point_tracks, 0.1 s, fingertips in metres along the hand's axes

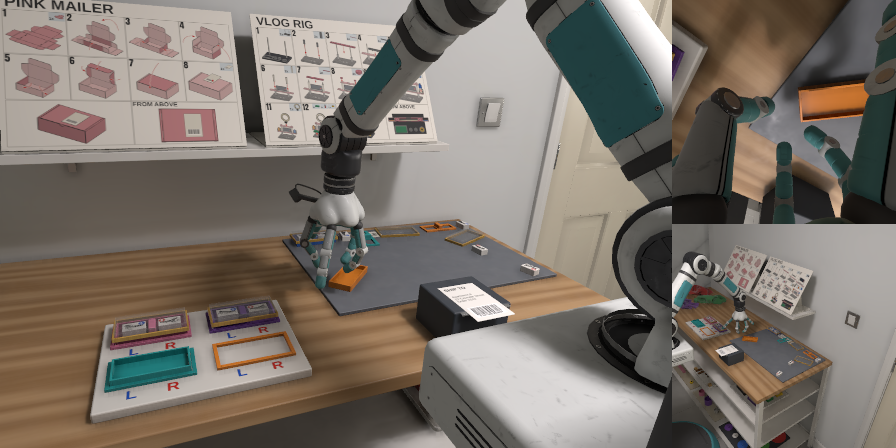R -5 75 889, -7 93 37, 99 2 13, 44, tips 0 -29 147, 109 -36 132, 18 25 147, -18 25 146, -109 -35 132. Base. Camera 453, 4 -94 -34
0: (336.7, 203.6, 0.845)
1: (316.4, 260.2, 0.884)
2: (348.2, 260.6, 0.893)
3 thumb: (0.000, -0.029, 0.147)
4 index: (0.109, -0.036, 0.132)
5 middle: (0.018, 0.025, 0.147)
6 ring: (-0.018, 0.025, 0.146)
7 little: (-0.109, -0.035, 0.132)
base: (0.000, 0.000, 0.000)

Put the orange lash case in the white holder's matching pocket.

0: (337.0, 203.5, 0.846)
1: (317.4, 260.0, 0.886)
2: (347.7, 260.6, 0.893)
3 thumb: (0.000, -0.027, 0.147)
4 index: (0.113, -0.037, 0.129)
5 middle: (0.017, 0.024, 0.147)
6 ring: (-0.018, 0.024, 0.146)
7 little: (-0.113, -0.037, 0.129)
